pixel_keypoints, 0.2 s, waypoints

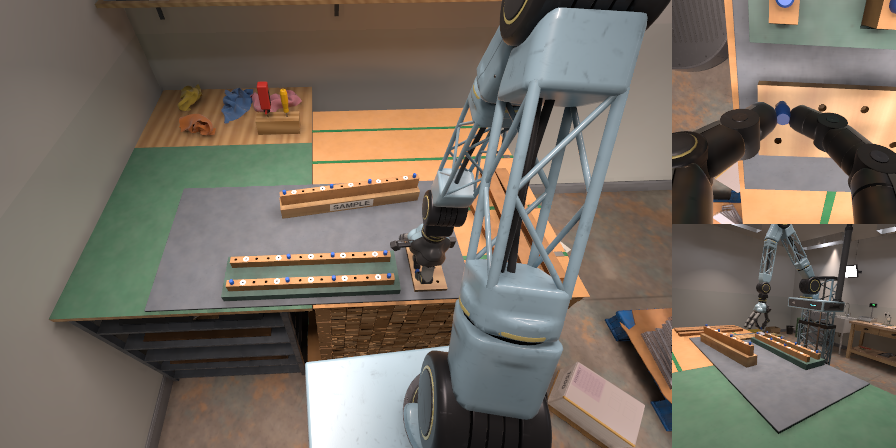R 241 131 950, 0 60 80, -4 -80 60, 8, tips 0 -18 175, 30 110 169, 0 13 178, -30 110 168. Camera 939, 0 -60 -80

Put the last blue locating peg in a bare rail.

R572523486565563490564554485t500506497i500493504m500489496r500492505
